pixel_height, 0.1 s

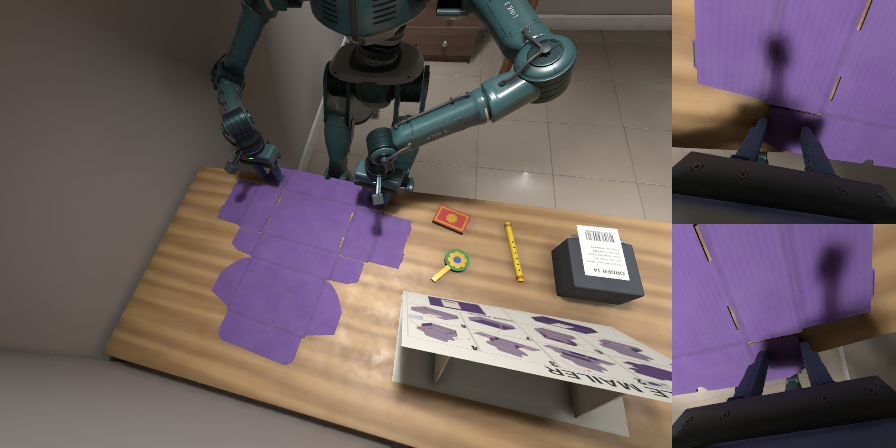R -287 710 556, 8 100 -2, -93 8 35, 45. L 17 709 453, -7 100 3, -94 -8 33, 46. Base. Camera 726, -11 88 47, 99 13 0

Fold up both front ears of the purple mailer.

R277173018499497499499 L381192019500497501499 B500500500
